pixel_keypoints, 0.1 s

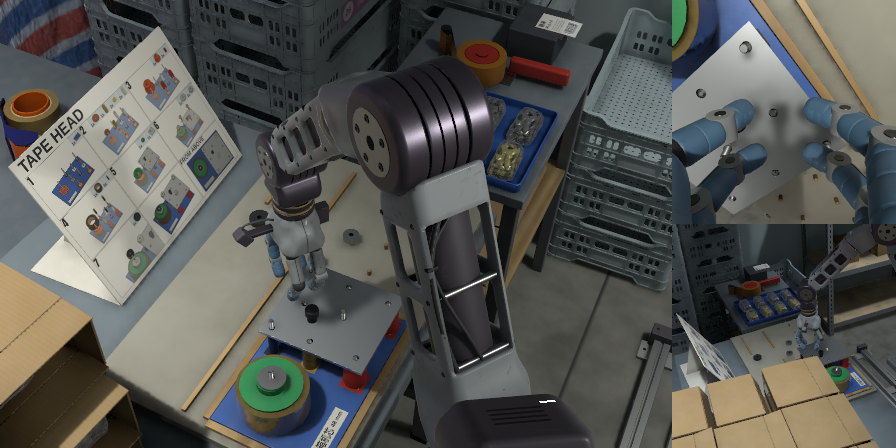R -61 79 1341, -1 69 72, -44 -65 62, 33, tips 19 -28 147, 18 22 147, -18 22 147, -18 -21 147. Base. Camera 1169, 0 -69 -72

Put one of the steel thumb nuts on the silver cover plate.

R461478517472571519456545513t500502500i500495499m500495499r500505499 B500500500
